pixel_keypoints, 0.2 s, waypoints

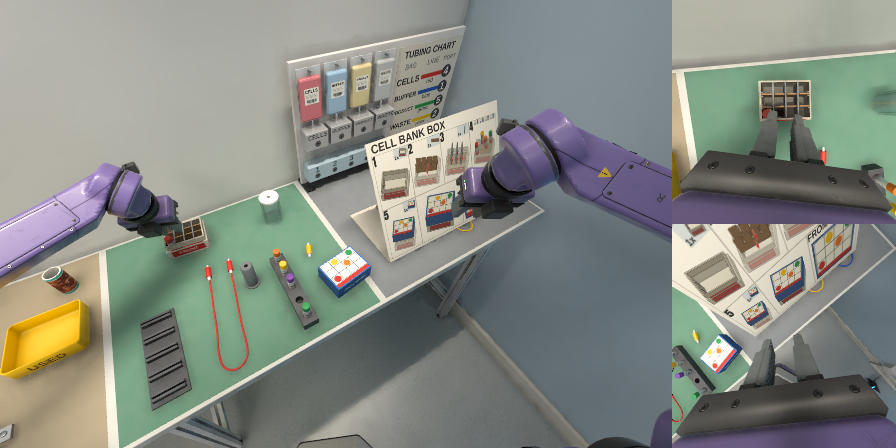R 247 -29 550, 1 29 96, 100 1 -1, 28. L -388 8 685, -9 30 95, 97 -17 15, 22. Base. Camera 625, 0 -66 -75

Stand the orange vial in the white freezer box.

R663436500616476500642476500 L337476465372501470353503475 B500500500
